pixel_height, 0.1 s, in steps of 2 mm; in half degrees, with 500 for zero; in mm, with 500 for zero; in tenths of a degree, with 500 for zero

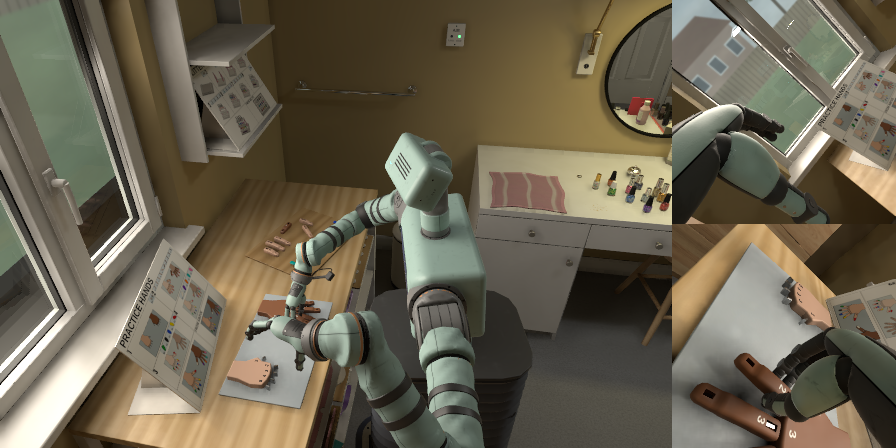R -151 1110 1082, 0 100 0, -54 0 -84, 13, tips 13 26 104, 18 51 105, 3 52 105. L -124 681 588, -37 91 19, 81 42 -42, 81, tips 13 10 103, 18 -89 104, 3 -90 105. Base. Camera 1930, -2 58 82, 100 3 0

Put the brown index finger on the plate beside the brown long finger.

R296318407500501500487t501510497i499493498m500496499 L276348625t500500500i500500500
